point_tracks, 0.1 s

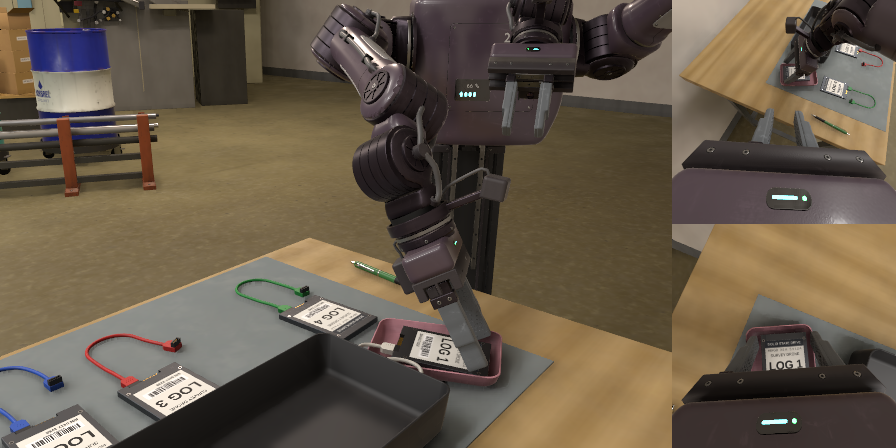R 149 125 674, 43 90 6, -27 19 -94, 75. L 243 -129 824, -25 88 -41, -93 -10 34, 29. Camera 1222, 0 -94 -33
0: (427.6, 239.2, 0.667)
1: (477.6, 325.3, 0.719)
2: (472.5, 358.2, 0.629)
10: (533.2, 53.2, 0.874)
11: (503.0, 123.0, 0.832)
12: (541.9, 124.9, 0.816)

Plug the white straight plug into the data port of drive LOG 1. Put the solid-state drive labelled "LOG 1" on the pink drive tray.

0: (427.8, 233.6, 0.665)
1: (477.8, 320.5, 0.717)
2: (472.7, 352.6, 0.628)
10: (533.3, 53.2, 0.873)
11: (503.1, 123.1, 0.832)
12: (542.1, 125.0, 0.816)
